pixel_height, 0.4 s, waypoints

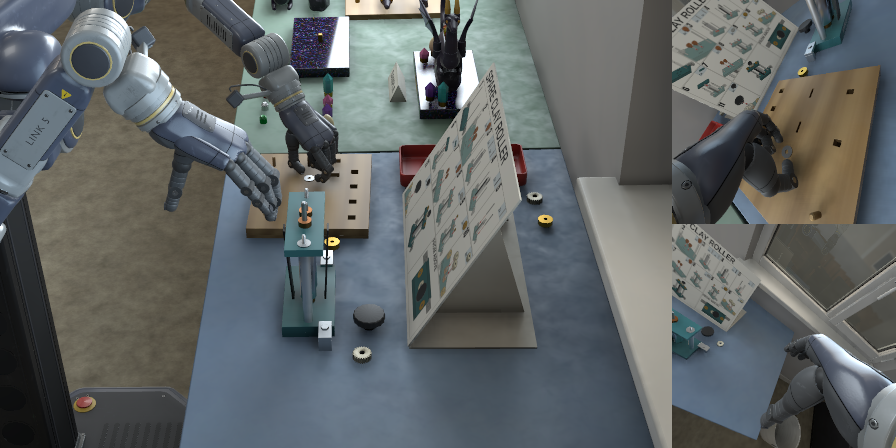R -155 713 1101, 0 100 0, 100 0 -1, 96, tips 15 -12 123, 21 106 124, 4 106 125, -13 107 122, -28 104 102. L -76 1080 1736, 3 100 -2, -70 4 71, 17, tips 17 -25 107, 17 -69 108, 6 -43 74, -10 -40 66, -22 -39 60. Base. Camera 1100, -2 56 83, 100 3 0

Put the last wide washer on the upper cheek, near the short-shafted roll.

R220200387 L310179016500500500495t500495499i500505500m500500500r500500499l500500500 B500500500
